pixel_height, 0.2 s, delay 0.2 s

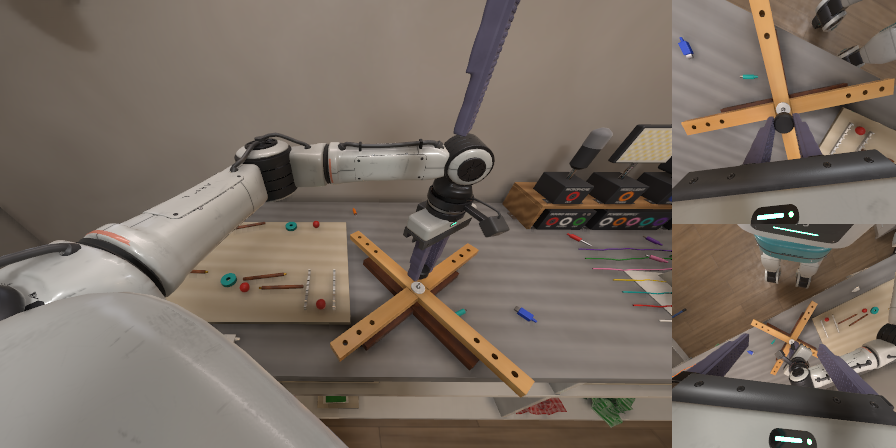R 170 54 165, 0 100 0, -81 0 58, 128. L 189 399 316, 0 100 0, -85 0 -52, 34. Base. Head 36 40. Camera 528, 0 64 76, 100 0 0

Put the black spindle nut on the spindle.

R570133474 L423274120500493500466 B500500500
